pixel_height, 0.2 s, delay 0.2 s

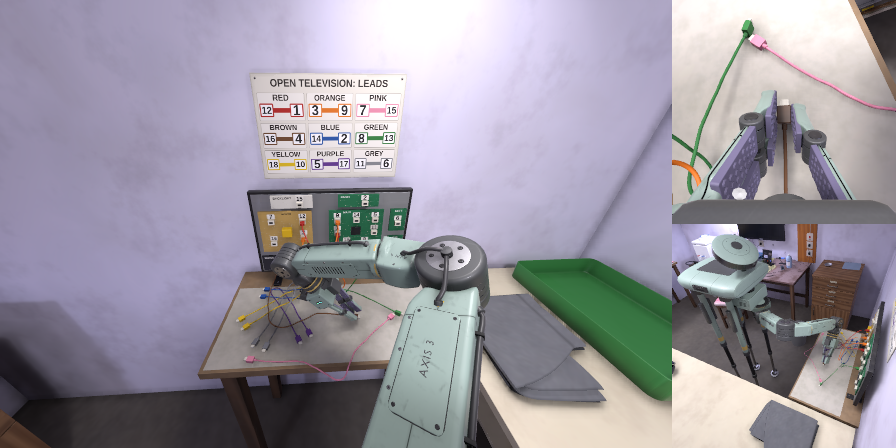R 45 517 460, 66 75 3, -19 21 -96, 13. Base. Head -3 27. Camera 566, 0 45 89, 100 0 0

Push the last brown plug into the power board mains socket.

R351309057500500500487
